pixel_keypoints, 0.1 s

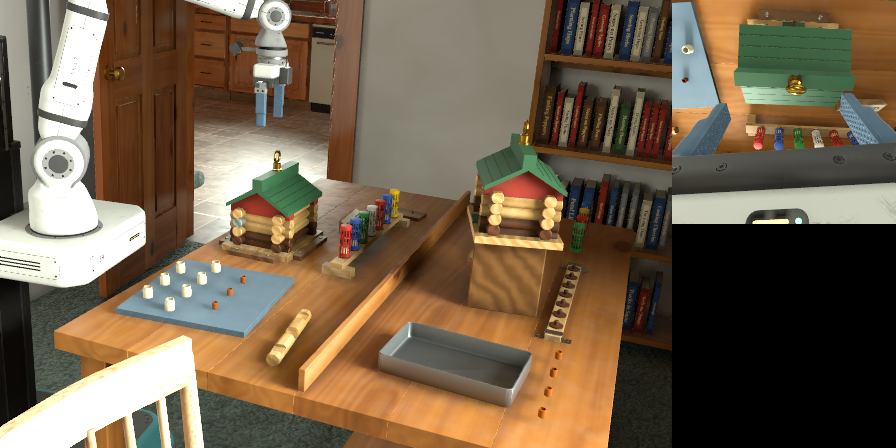R -151 -245 1794, -6 95 32, 24 -29 92, 110. Base. Camera 654, 6 -95 -32

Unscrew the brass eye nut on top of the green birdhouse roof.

R436260502425343513443334491 B500500500
